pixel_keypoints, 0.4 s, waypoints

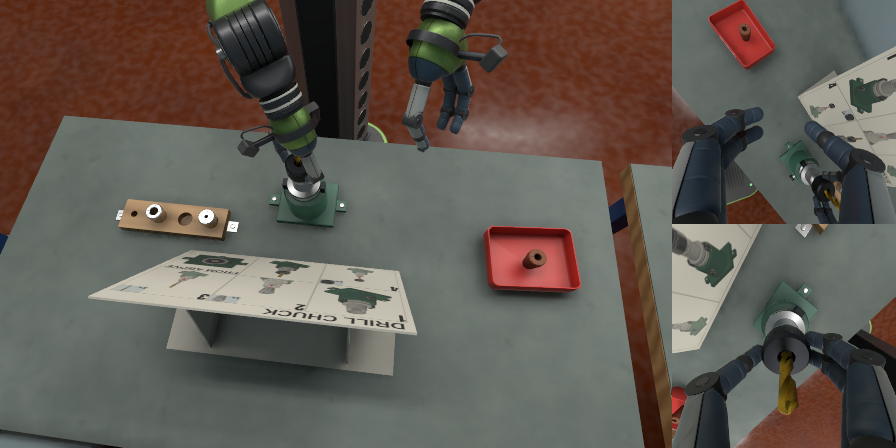R -62 -102 694, 3 37 93, -58 -75 32, 42, tips 0 -29 145, 12 30 146, -12 30 146. L 147 -136 578, 15 73 66, -71 55 -44, 45, tips 0 32 145, 12 -30 146, -12 -30 146. Base. Camera 762, -3 -38 -93

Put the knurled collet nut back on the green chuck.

R457353502478432503451395502t500495500i500504500m500504500 L601235500584377498612346502t500500500i500500500m500500500 B500500500
